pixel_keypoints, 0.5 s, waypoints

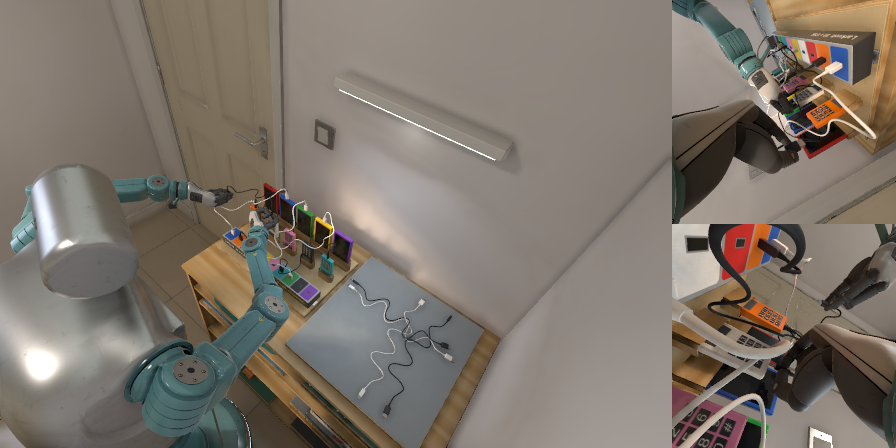R -224 -40 1269, 58 -37 73, -75 -59 30, 0, tips 17 37 106, 19 53 107, 6 45 63. L -387 -110 1257, 58 -30 76, -77 -50 39, 3, tips 16 -34 124, 16 -59 125, 6 -45 63. Base. Camera 1843, 9 -70 -71

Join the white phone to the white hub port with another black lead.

R413502505440487505436483505t505522487i505480482m500500500 L363465500391451499393454502t503476490i504524490m500500500 B500500500
